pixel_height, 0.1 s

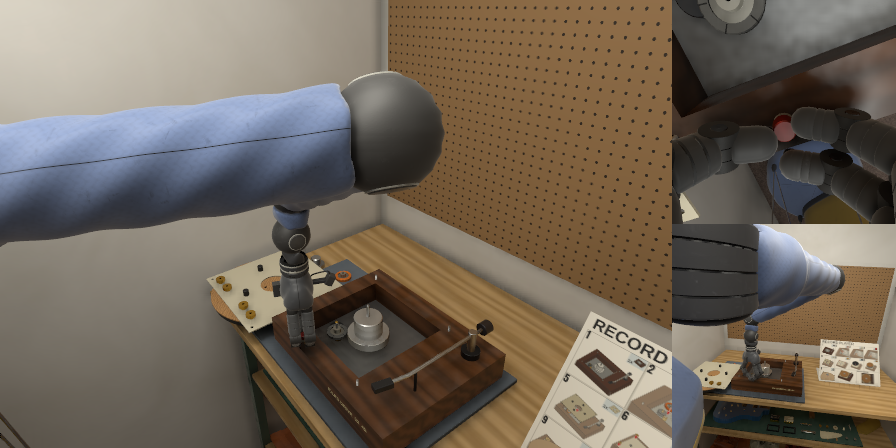R -112 696 787, -1 100 0, 18 0 -98, 4, tips 0 -16 158, 15 14 161, -15 8 159. Base. Camera 796, -2 47 88, 100 5 0

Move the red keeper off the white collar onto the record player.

R302336105500500500496t500505498i500494497m500498499 B500500500
